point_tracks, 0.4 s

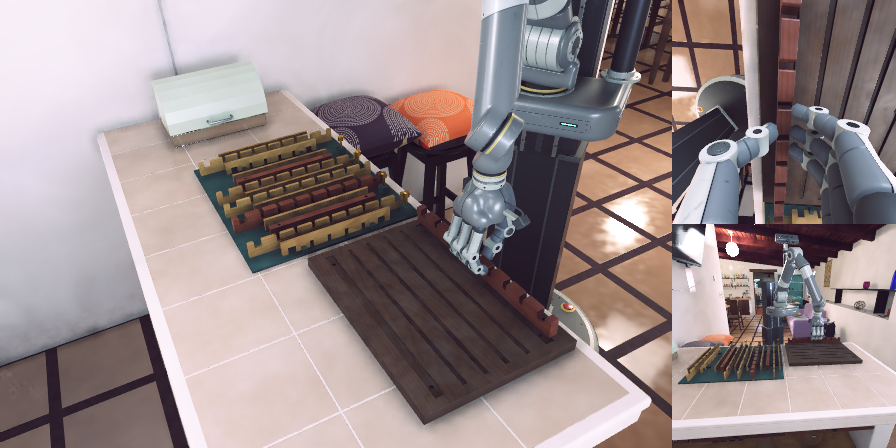R 295 62 1106, 8 80 59, -89 32 -32, 13, tips 0 -19 175, 30 17 178, 0 17 178, -30 17 178. Base. Camera 794, -6 -81 -58
0: (484.8, 205.3, 1.035)
1: (486.1, 250.9, 1.111)
2: (473.0, 256.3, 1.101)
3: (0.000, -0.019, 0.175)
4: (0.030, 0.017, 0.178)
5: (0.000, 0.017, 0.178)
6: (-0.030, 0.017, 0.178)
base: (0.000, 0.000, 0.000)

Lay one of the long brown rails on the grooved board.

0: (482.8, 209.9, 1.041)
1: (481.0, 256.0, 1.116)
2: (473.1, 259.2, 1.110)
3: (0.000, -0.007, 0.170)
4: (0.030, 0.011, 0.176)
5: (0.000, 0.011, 0.176)
6: (-0.030, 0.011, 0.176)
